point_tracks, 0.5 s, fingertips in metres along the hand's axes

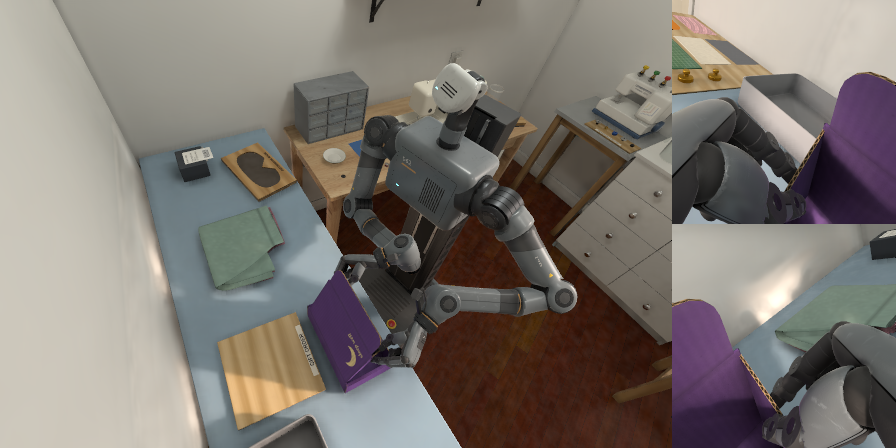R 9 183 999, -53 85 -2, -81 -49 33, 0, tips 18 36 124, 24 58 127, 6 45 63, -14 43 57. L 108 340 881, -86 34 39, -3 -78 63, 0, tips 18 -36 124, 25 -59 127, 6 -45 63, -14 -43 56. Base. Camera 1046, 6 -62 -78
0: (359.3, 250.5, 1.002)
1: (340.8, 287.1, 0.996)
2: (335.3, 283.3, 1.002)
3 thumb: (0.018, 0.036, 0.124)
4 index: (0.024, 0.058, 0.127)
5 middle: (0.006, 0.045, 0.063)
6 ring: (-0.014, 0.043, 0.057)
10: (420.7, 344.5, 0.834)
11: (376.3, 350.0, 0.887)
12: (377.1, 357.9, 0.874)
13 thumb: (0.018, -0.036, 0.124)
14 index: (0.025, -0.059, 0.127)
15 middle: (0.006, -0.045, 0.063)
16 ring: (-0.014, -0.043, 0.056)
base: (0.000, 0.000, 0.000)

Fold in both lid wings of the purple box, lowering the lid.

0: (361.1, 256.6, 1.040)
1: (343.8, 292.1, 1.036)
2: (338.4, 288.5, 1.042)
3 thumb: (0.018, 0.050, 0.120)
4 index: (0.023, 0.039, 0.120)
5 middle: (0.006, 0.045, 0.064)
6 ring: (-0.013, 0.043, 0.057)
10: (420.5, 352.3, 0.866)
11: (377.9, 355.3, 0.924)
12: (378.4, 363.0, 0.911)
13 thumb: (0.017, -0.049, 0.120)
14 index: (0.023, -0.039, 0.119)
16 ring: (-0.013, -0.043, 0.057)
